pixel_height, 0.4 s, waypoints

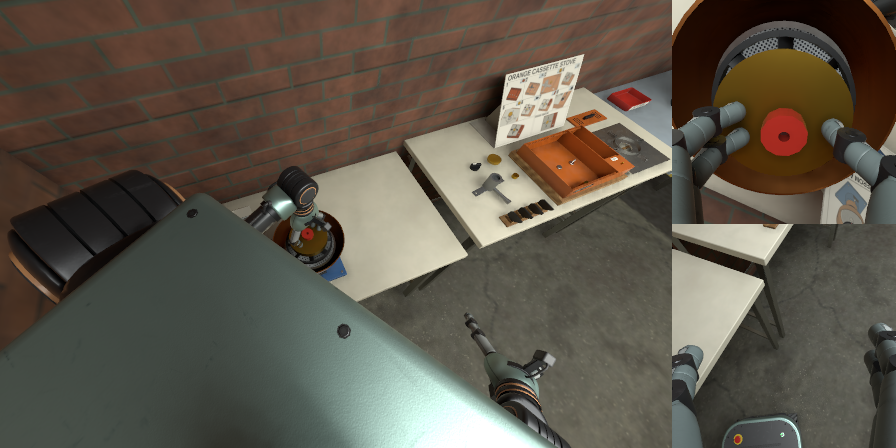R 359 604 40, 42 70 57, 77 6 -64, 126, tips 0 -75 145, 12 74 147, -12 74 147. L -85 683 344, 0 100 -1, -59 -1 -81, 59, tips 0 39 146, 12 -38 146, -12 -36 146. Base. Camera 916, 0 87 49, 100 0 0

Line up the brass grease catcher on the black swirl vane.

R499341312500500500500t500500500i500500500m500500500 L307233233500500500567t500540497i500460497m500450494 B500500500
